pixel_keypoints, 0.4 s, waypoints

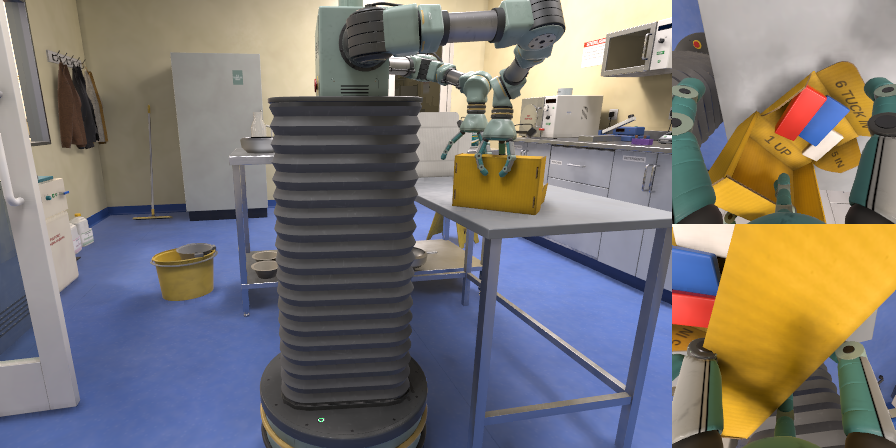R 473 -157 1203, -4 98 20, -57 14 -81, 46, tips 0 -37 147, 23 16 147, -23 16 147. L 464 -222 1384, 0 97 25, 71 -18 68, 142, tips 0 95 138, 82 -47 139, -82 -47 139. Base. Camera 1071, -1 -97 -25

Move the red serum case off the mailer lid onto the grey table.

R662358500660419497654420503t500502500i499497499m500497500 L639352501647404501624408501t500500500i500500500m500500500 B500500500
